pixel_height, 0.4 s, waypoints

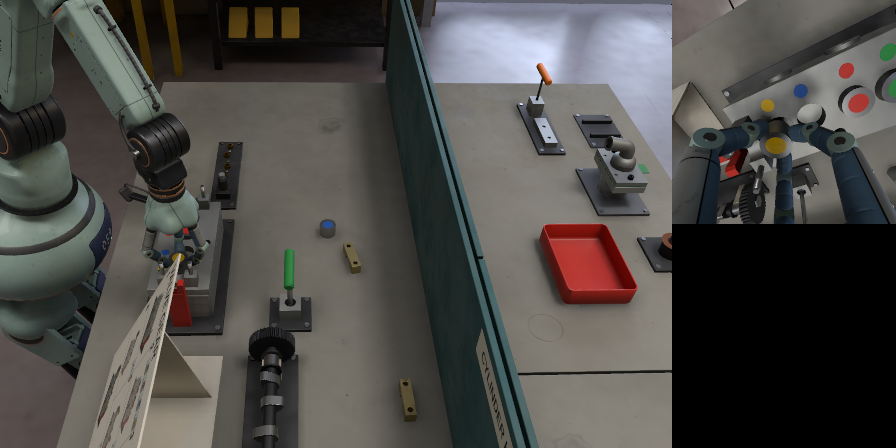R -262 857 832, -1 100 0, 79 1 61, 27, tips 0 -27 146, 12 7 145, -21 13 146. Base. Camera 977, 2 68 73, 100 -3 0

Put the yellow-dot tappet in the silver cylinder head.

R179254119500500500485t500512495i488493493m514489493
